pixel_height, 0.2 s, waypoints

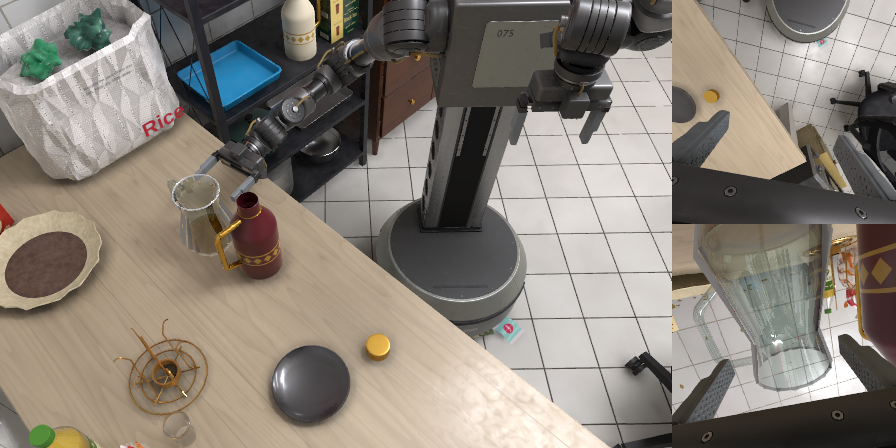R -308 1002 870, -56 5 -83, 83 1 -56, 110. L 352 649 667, 0 100 0, 100 0 1, 110. Camera 1151, -1 80 60, 100 1 0

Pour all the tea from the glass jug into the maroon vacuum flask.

R206196144499501499500 L549135502
